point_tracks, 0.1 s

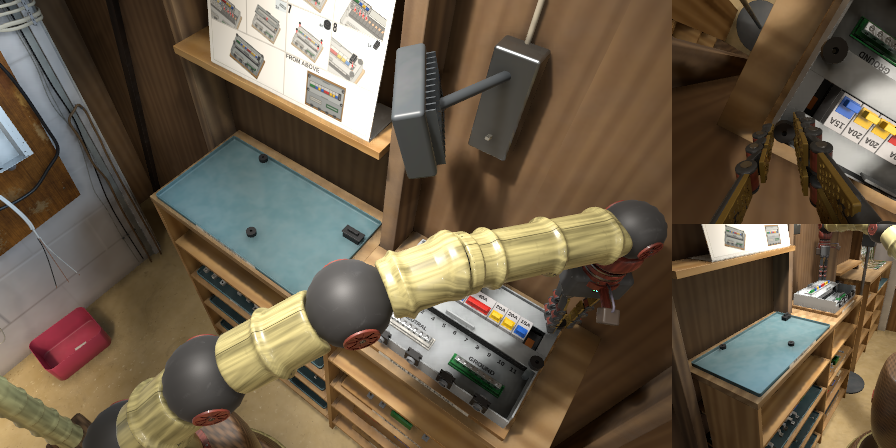R 420 177 887, 2 61 79, -99 -7 8, 22. Base. Camera 919, -1 -61 -79
0: (586.2, 285.1, 0.792)
1: (572.2, 318.8, 0.885)
2: (548.8, 316.8, 0.888)
base: (0.000, 0.000, 0.000)

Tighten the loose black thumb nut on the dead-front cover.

0: (585.8, 285.4, 0.791)
1: (570.1, 323.0, 0.880)
2: (550.3, 313.5, 0.892)
